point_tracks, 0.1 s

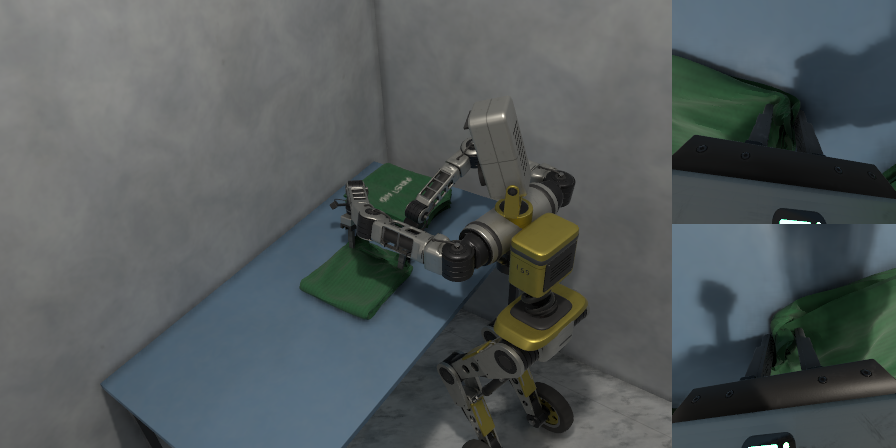R 232 133 2039, -13 82 56, -64 36 -68, 31. L 70 67 2155, 1 90 44, 64 -35 68, 30. Base. Camera 1404, -13 -78 -61
0: (410.3, 233.3, 1.972)
1: (407.5, 259.1, 2.056)
2: (399.1, 265.0, 2.021)
10: (354.4, 211.5, 2.102)
11: (358.7, 239.2, 2.172)
12: (350.1, 244.3, 2.138)
base: (0.000, 0.000, 0.000)

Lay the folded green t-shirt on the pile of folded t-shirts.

0: (410.7, 233.3, 1.974)
1: (406.6, 260.0, 2.053)
2: (399.0, 265.0, 2.021)
10: (354.8, 211.6, 2.104)
11: (358.0, 240.1, 2.170)
12: (349.8, 244.5, 2.137)
